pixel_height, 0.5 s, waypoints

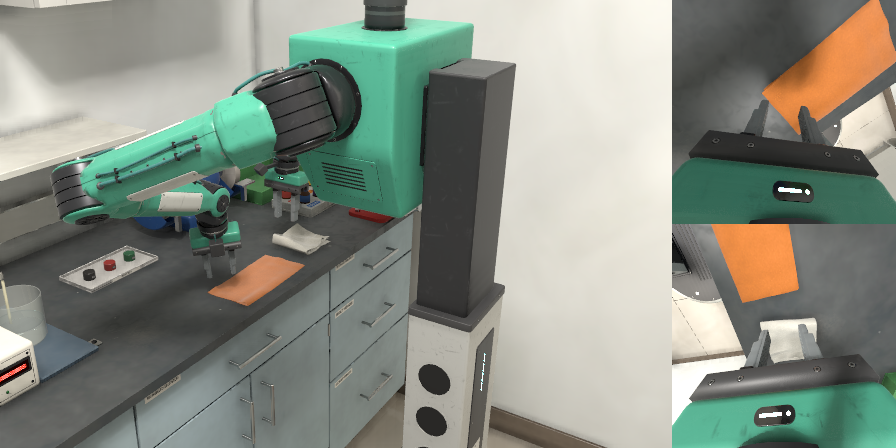R -127 719 1741, -3 100 -4, -85 0 53, 42. L -267 764 1503, 4 97 25, 97 -10 21, 45. Base. Camera 832, 0 39 92, 100 -1 0

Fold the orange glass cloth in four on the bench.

R299186178487500508500 L226267078481437495500 B500500500
